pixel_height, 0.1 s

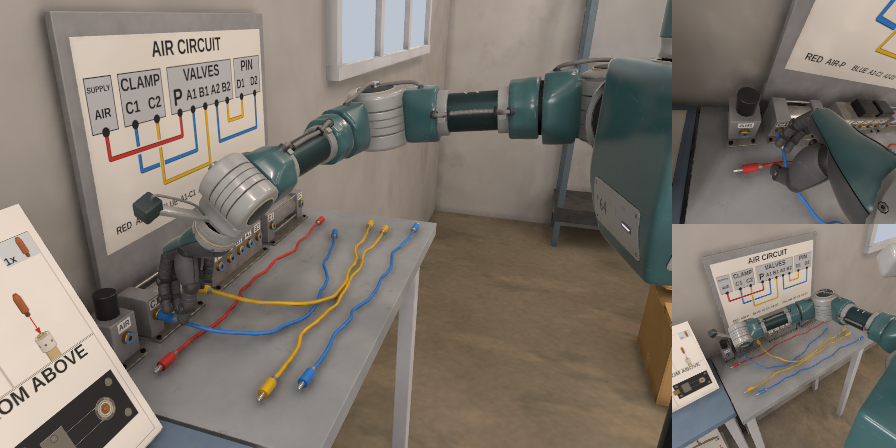R -222 383 639, -16 97 -15, -60 2 80, 23, tips 15 28 124, 24 65 125, 6 65 125, -10 40 66, -21 39 60. Base. Camera 454, 0 37 93, 100 0 0

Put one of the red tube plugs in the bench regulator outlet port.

R175312068503481498499t500500500i500499500m500500500r500500500l500500500 B500500500
